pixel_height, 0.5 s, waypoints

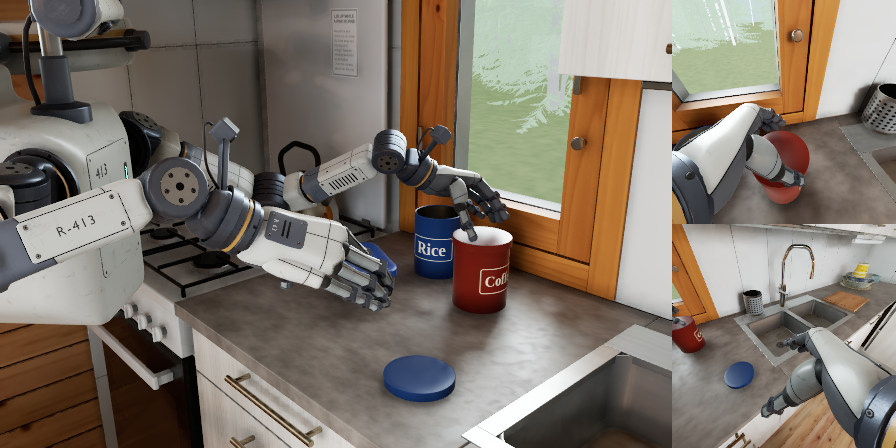R -7 297 679, 27 80 54, 95 -13 -28, 96, tips 15 -12 123, 21 103 125, 4 106 126, -12 107 122, -28 104 103. L 263 373 1095, 50 80 -33, -69 13 -71, 84, tips 15 4 125, 21 -94 126, 4 -95 126, -12 -101 122, -28 -97 106. Camera 534, -1 32 95, 100 2 0

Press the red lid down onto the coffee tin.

Rt500500500i500503499m500500500r500500500l500501500 L486220164500497500487t500493500i500506499m500506500r500496500l501507502
